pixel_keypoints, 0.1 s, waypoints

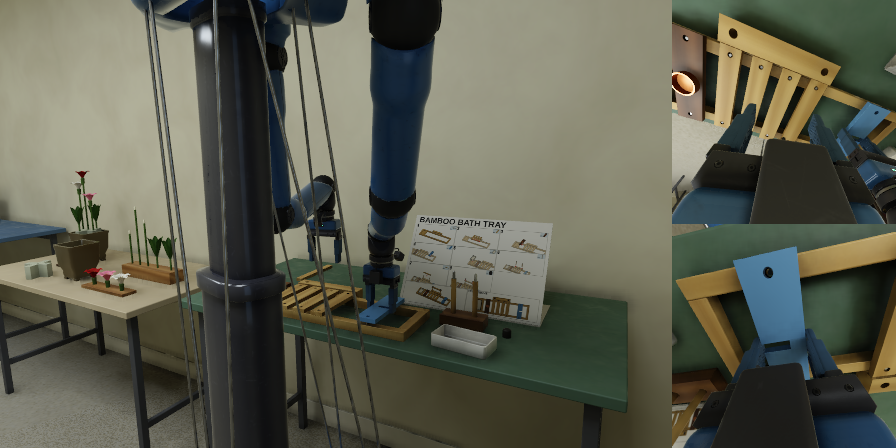R 130 235 1327, 2 99 16, -86 -7 51, 58. L -34 107 1468, 2 99 17, 93 4 -36, 76. Base. Camera 1306, -2 -99 -17

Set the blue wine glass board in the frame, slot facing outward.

R543565500555628502533623499 L487493499502550500474547500 B499500500
